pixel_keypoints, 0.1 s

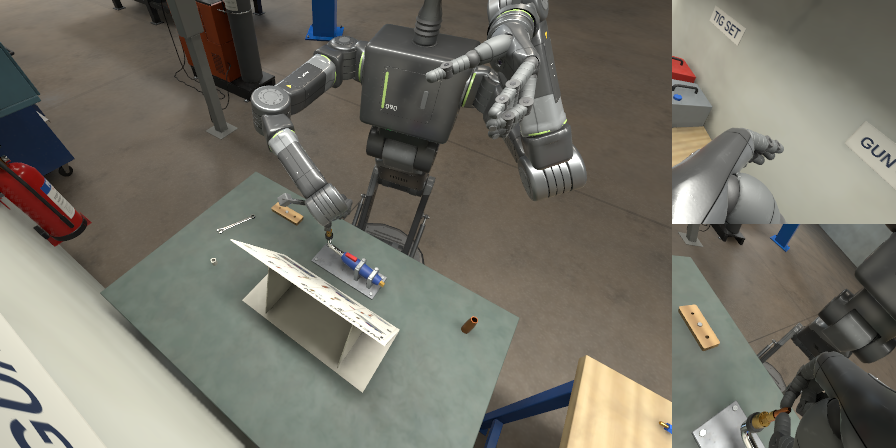R -16 -2 888, 0 62 78, 19 -77 61, 0, tips 18 35 106, 19 54 108, 6 44 72, -10 40 64, -21 39 57. L 168 -171 416, -84 55 -5, -47 -67 57, 96, tips 15 12 123, 21 -106 124, 4 -106 125, -13 -107 122, -28 -104 102. Base. Camera 878, 1 -62 -79

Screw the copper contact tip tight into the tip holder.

R493453500493501499494493499t500506498i501494496m500500497r500500497l501501497 L699234500597278500659336500t500500500 B500500500
